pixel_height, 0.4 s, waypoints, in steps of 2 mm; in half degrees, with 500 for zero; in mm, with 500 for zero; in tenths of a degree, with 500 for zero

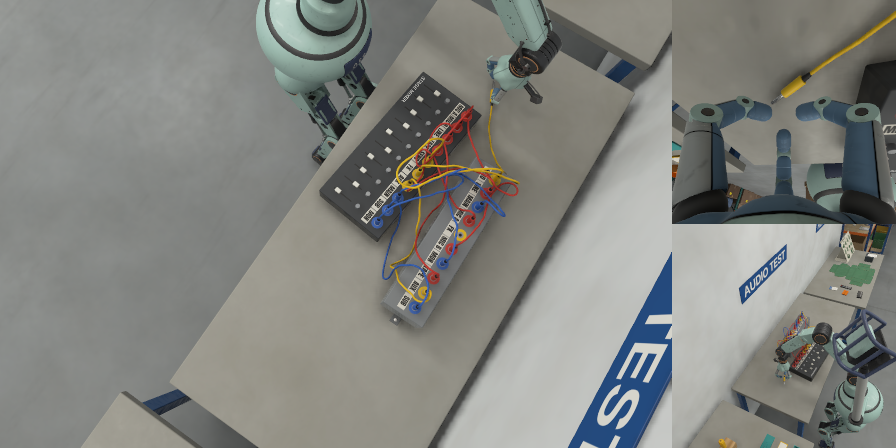R 438 1234 646, -2 98 20, -99 1 -13, 30, tips 0 -23 132, 20 11 133, -20 11 133. Base. Camera 2143, 0 98 21, 100 0 0

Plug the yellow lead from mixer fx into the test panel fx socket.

R491093438501500500501t500500500i500500500m500500500
